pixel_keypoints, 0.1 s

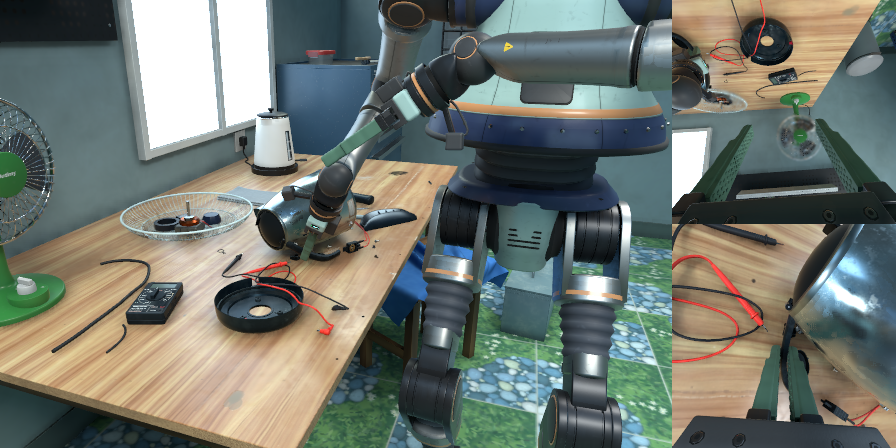R -67 65 1161, -29 66 69, 30 -62 72, 9. L 5 -110 768, -77 47 42, -28 34 -90, 80. Camera 489, 0 -94 -34

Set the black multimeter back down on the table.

R483487501468544503471536498 L568322500
